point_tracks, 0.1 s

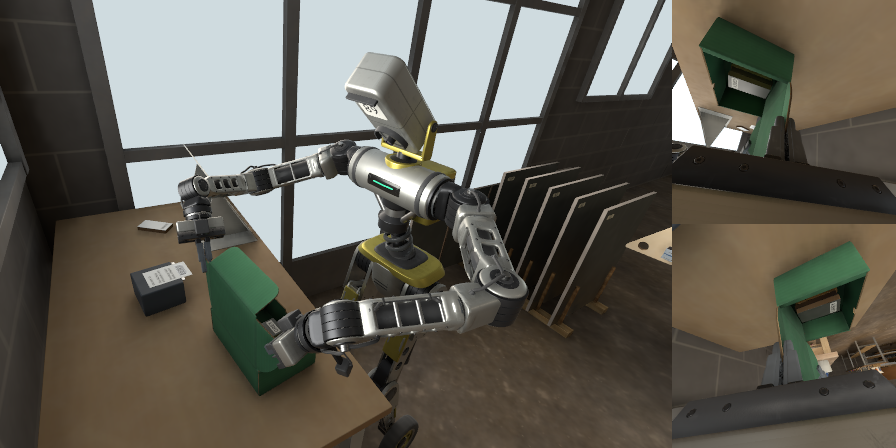R -323 108 901, 23 96 -18, 89 -13 44, 2. L -121 238 699, -62 41 67, -58 33 -74, 2. Base. Camera 736, 8 -87 -48
0: (198.4, 220.4, 0.923)
1: (201.4, 267.0, 0.897)
2: (210.6, 265.4, 0.906)
10: (307.9, 333.1, 0.619)
11: (268.5, 348.8, 0.691)
12: (276.6, 342.2, 0.707)
base: (0.000, 0.000, 0.000)

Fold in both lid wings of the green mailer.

0: (213.8, 219.6, 0.937)
1: (208.1, 265.7, 0.905)
2: (216.5, 265.5, 0.910)
10: (319.1, 320.4, 0.649)
11: (274.9, 344.4, 0.703)
12: (279.8, 337.5, 0.720)
